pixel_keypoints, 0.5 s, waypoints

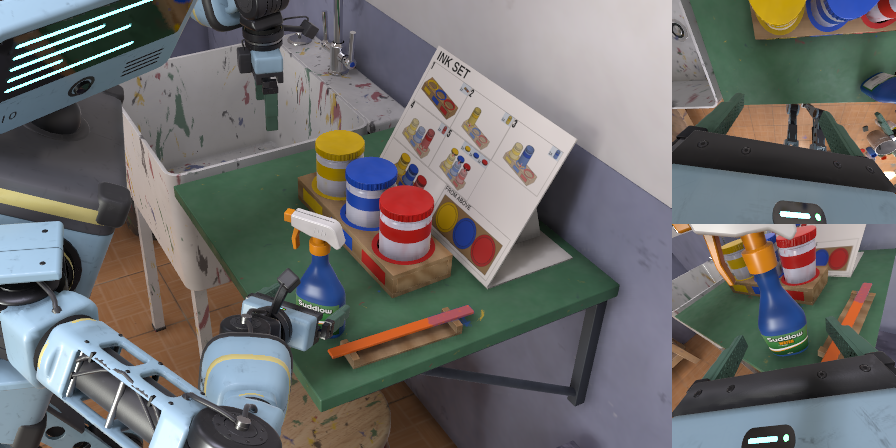R -43 122 1392, 40 -21 89, 90 25 -34, 110. L -123 -205 1567, -1 81 58, 22 57 -79, 105. Base. Camera 1854, 0 -81 -58

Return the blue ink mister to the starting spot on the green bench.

R447668420445608428524647426 L427232500 B500500500
